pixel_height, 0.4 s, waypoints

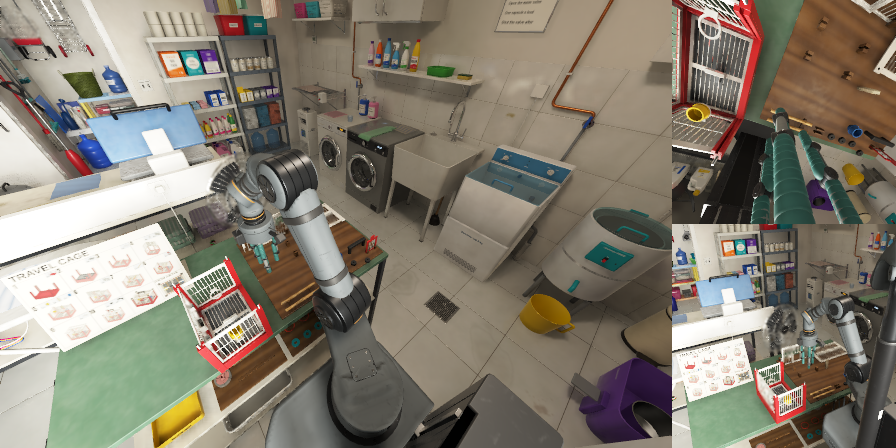R -237 620 501, 0 100 -1, -23 1 97, 48. Base. Camera 847, 0 66 75, 100 0 0

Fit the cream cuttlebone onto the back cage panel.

R292245176500457501500 B500500500
